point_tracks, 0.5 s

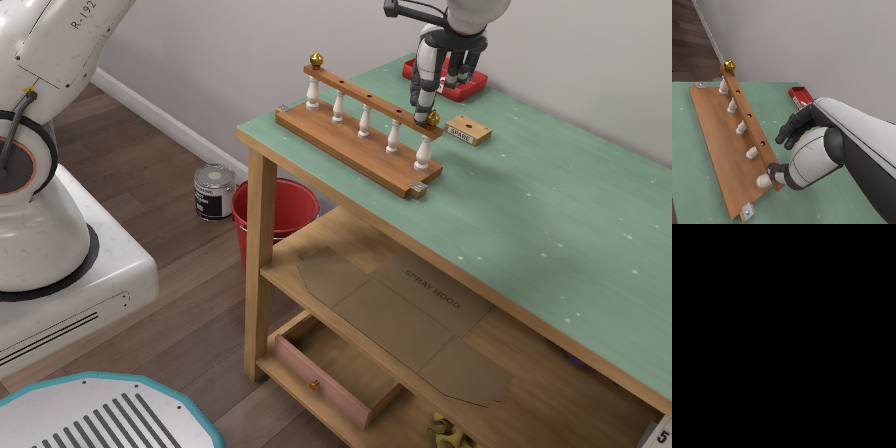R 156 -213 1082, -12 76 63, 11 -63 77, 39, tips 25 35 177, 34 95 178, 9 95 178, -14 57 93, -30 55 85. Camera 1462, 11 -76 -64
0: (437.7, 39.6, 1.006)
1: (422.2, 111.8, 1.059)
2: (422.1, 96.1, 1.105)
3: (0.025, 0.035, 0.177)
4: (0.034, 0.095, 0.178)
5: (0.009, 0.095, 0.178)
6: (-0.014, 0.057, 0.093)
7: (-0.030, 0.055, 0.085)

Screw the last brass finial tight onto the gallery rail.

0: (452.6, 40.5, 1.010)
1: (436.6, 111.3, 1.066)
2: (435.9, 97.6, 1.106)
3: (0.018, 0.042, 0.176)
7: (-0.030, 0.056, 0.084)
